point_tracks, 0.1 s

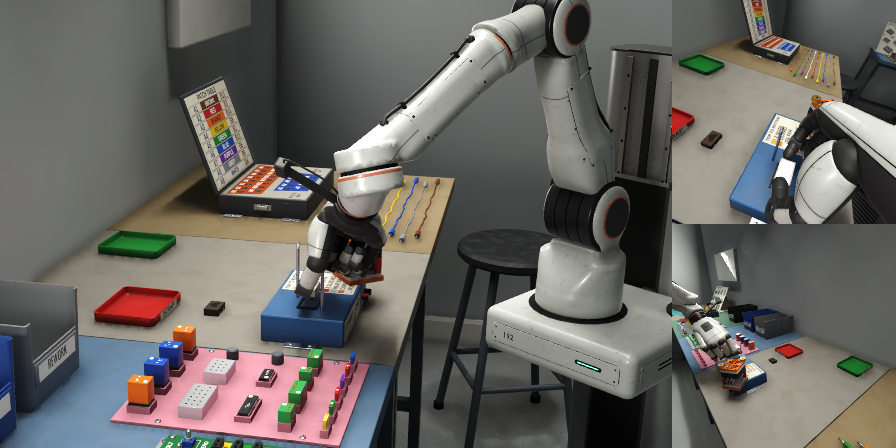R -45 100 1518, -38 86 35, 20 -29 94, 18, tips 24 39 155, 25 91 157, 9 64 89, -15 61 80, -31 59 73. Base. Camera 1434, 1 -96 -29
0: (335.3, 221.2, 1.476)
1: (303.5, 291.5, 1.500)
2: (309.0, 283.1, 1.535)
3: (0.024, 0.039, 0.155)
4: (0.025, 0.091, 0.157)
5: (0.009, 0.064, 0.089)
6: (-0.015, 0.061, 0.080)
7: (-0.031, 0.059, 0.073)
base: (0.000, 0.000, 0.000)

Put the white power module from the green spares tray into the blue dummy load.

0: (336.6, 225.2, 1.481)
1: (304.6, 293.0, 1.512)
2: (307.9, 288.1, 1.533)
3: (0.025, 0.043, 0.153)
4: (0.025, 0.087, 0.155)
5: (0.009, 0.063, 0.091)
6: (-0.015, 0.060, 0.082)
7: (-0.030, 0.058, 0.075)
